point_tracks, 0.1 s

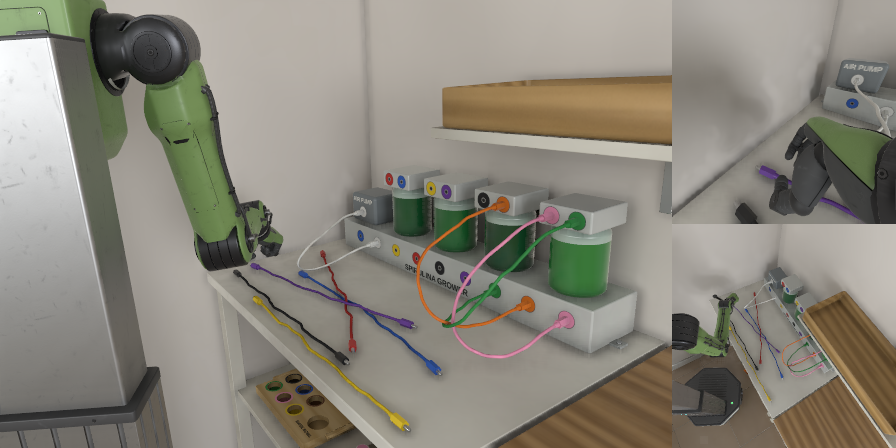R -214 91 1390, -34 76 56, 63 -26 73, 15, tips 17 26 107, 17 68 108, 7 44 74, -10 40 66. Base. Camera 508, -6 -96 -28
0: (268.7, 223.1, 1.322)
1: (252.6, 258.1, 1.377)
2: (261.9, 254.1, 1.402)
3: (0.017, 0.026, 0.107)
4: (0.017, 0.068, 0.108)
5: (0.007, 0.044, 0.074)
6: (-0.010, 0.040, 0.066)
base: (0.000, 0.000, 0.000)

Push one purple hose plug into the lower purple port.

0: (268.4, 221.7, 1.317)
1: (252.2, 256.8, 1.372)
2: (261.6, 252.9, 1.398)
3: (0.017, 0.027, 0.107)
4: (0.018, 0.069, 0.108)
